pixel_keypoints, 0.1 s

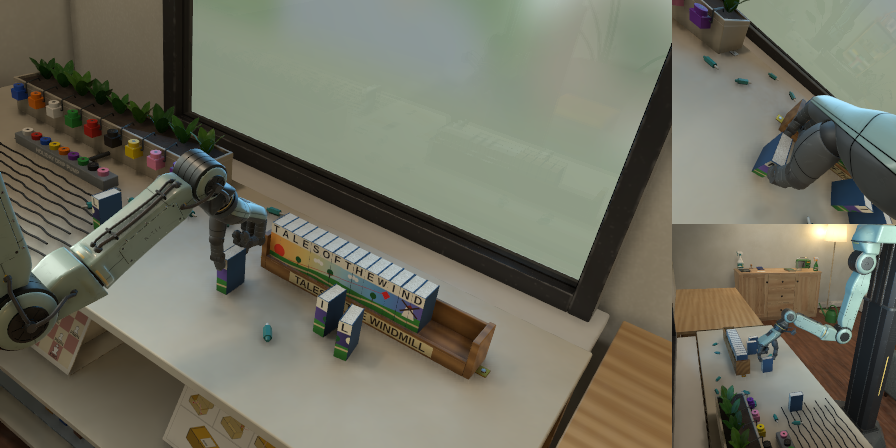R -204 59 1306, -12 85 52, 53 -39 76, 33, tips 20 20 148, 20 92 150, 8 52 88, -13 49 79. Base. Camera 1591, 12 -85 -52

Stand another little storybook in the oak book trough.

R400459496391544501402532492t502533492i504468492m500500496r500500497 B500500500
